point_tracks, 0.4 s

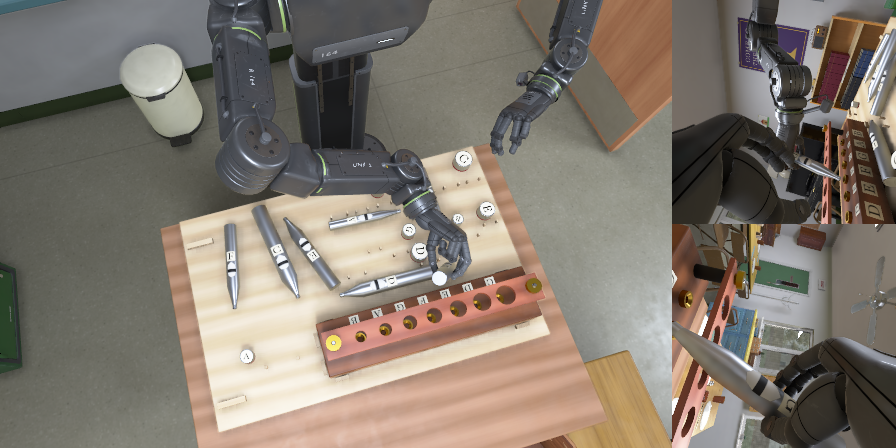R 202 87 925, -5 99 10, 93 9 -37, 20, tips 12 22 104, 20 54 106, 5 55 105, -8 36 47, -18 35 43. L 335 -149 994, -14 93 35, 80 -11 60, 34, tips 12 -16 104, 20 -62 106, 5 -63 105, -8 -34 56, -18 -33 50. Base. Camera 1133, -1 -33 -94
0: (450.0, 205.4, 0.913)
1: (434.2, 269.2, 0.933)
2: (456.0, 271.8, 0.918)
3: (0.012, 0.022, 0.104)
4: (0.020, 0.054, 0.106)
5: (0.005, 0.055, 0.105)
6: (-0.008, 0.036, 0.047)
7: (-0.018, 0.035, 0.043)
10: (521.1, 85.7, 0.952)
11: (512.7, 147.6, 1.010)
12: (496.4, 148.0, 0.978)
13: (0.012, -0.016, 0.104)
14: (0.020, -0.062, 0.106)
15: (0.005, -0.063, 0.105)
16: (-0.008, -0.034, 0.056)
17: (-0.018, -0.033, 0.050)
base: (0.000, 0.000, 0.000)

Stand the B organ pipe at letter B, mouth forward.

0: (421.0, 219.7, 0.904)
1: (422.5, 287.4, 0.889)
2: (436.8, 285.9, 0.886)
3: (0.014, 0.041, 0.098)
4: (0.019, 0.044, 0.103)
5: (0.005, 0.047, 0.102)
6: (-0.008, 0.035, 0.047)
7: (-0.018, 0.034, 0.044)
10: (515.7, 86.3, 0.970)
11: (502.5, 149.2, 1.011)
12: (481.7, 142.7, 0.989)
16: (-0.008, -0.034, 0.055)
